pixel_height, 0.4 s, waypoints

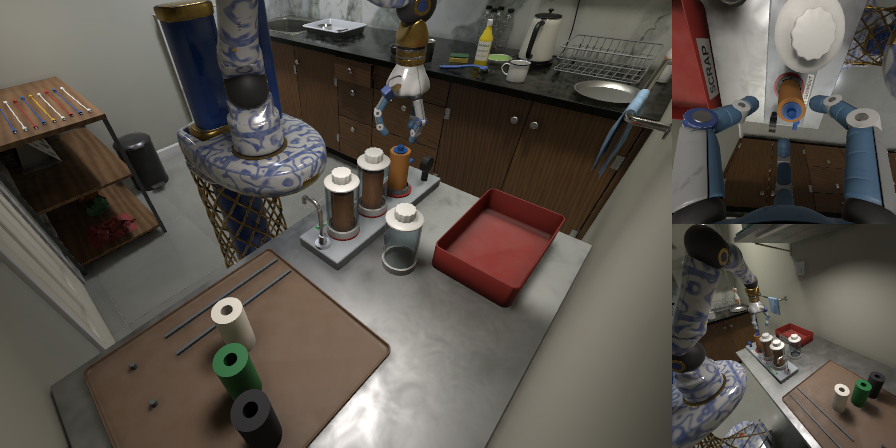R 144 356 718, 0 100 -1, -41 1 91, 65, tips 0 -40 147, 36 20 147, -35 20 147. Base. Camera 582, -3 67 74, 100 4 0

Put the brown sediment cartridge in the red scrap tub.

R401134200501500500501t500500500i500500500m499501500 B500500500
